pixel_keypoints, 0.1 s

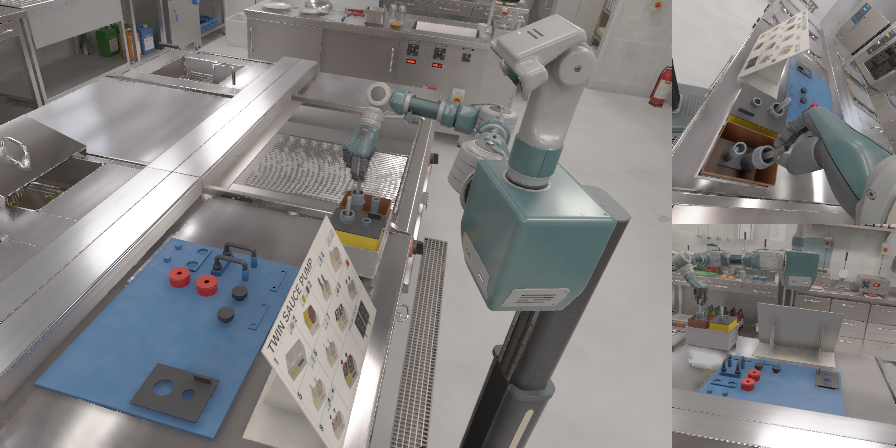R 71 -137 1396, -8 82 57, -46 48 -75, 4, tips 15 36 125, 24 53 125, 7 57 126, -10 40 61, -21 40 56. Base. Camera 892, 8 -82 -57

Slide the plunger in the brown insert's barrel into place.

R529369500525425498523428502t500505499i499498500m500497499r500501499l500501499 B500500500
